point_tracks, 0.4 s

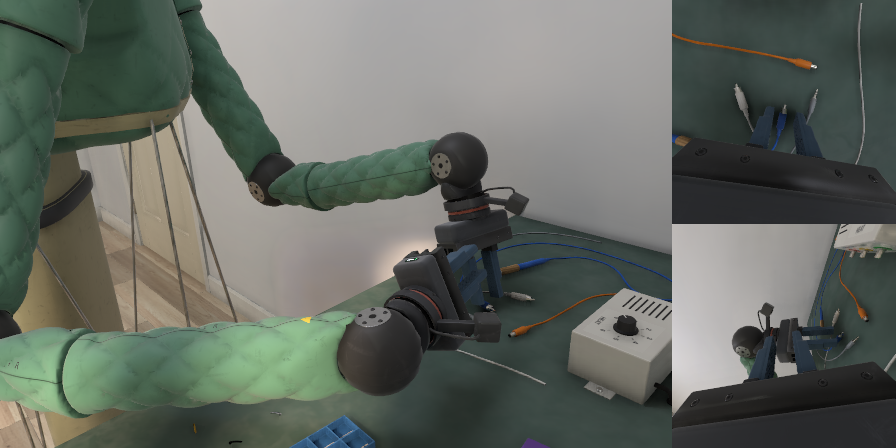R 175 52 696, 63 -38 68, 38 91 15, 24. L 232 107 836, 23 97 8, -86 24 -45, 29. Camera 1252, -6 -93 -37
0: (422.3, 308.5, 0.614)
1: (464.5, 247.9, 0.693)
2: (476.3, 278.9, 0.700)
10: (469.1, 216.8, 0.827)
11: (473.5, 296.8, 0.825)
12: (496.6, 287.5, 0.847)

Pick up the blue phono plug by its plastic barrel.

0: (422.1, 308.2, 0.614)
1: (464.3, 247.7, 0.693)
2: (476.1, 278.7, 0.700)
10: (470.8, 223.9, 0.827)
11: (475.4, 303.9, 0.825)
12: (498.5, 294.4, 0.847)
